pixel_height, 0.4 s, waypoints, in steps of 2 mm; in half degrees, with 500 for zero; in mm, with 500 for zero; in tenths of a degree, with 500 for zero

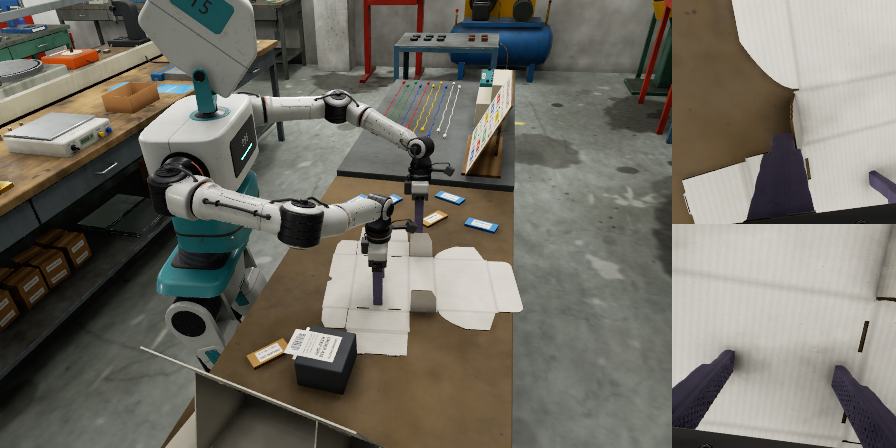R 73 885 1045, 0 100 0, -13 0 -99, 104. L 205 836 1230, -3 97 -26, -13 -26 -96, 0. Base. Camera 1700, -3 54 84, 100 5 0

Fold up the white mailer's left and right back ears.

R378290400500500500501 L418239431501500500500 B500500500
